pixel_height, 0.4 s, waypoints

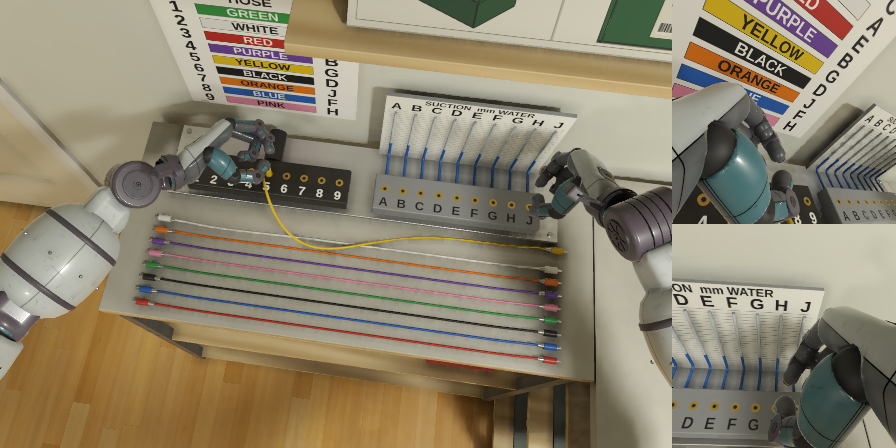R 344 924 397, -43 90 8, 39 11 91, 5, tips 24 40 134, 26 77 136, 9 54 93. L -127 963 483, 90 41 -14, -15 -1 -99, 3, tips 24 -42 133, 26 -75 135, 8 -54 93. Base. Camera 1094, -1 94 35, 100 1 0

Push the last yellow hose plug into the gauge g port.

R561219139478515449499t500500500i500500500m500500500 L271159132500500500499t500500500i500500500m500500500
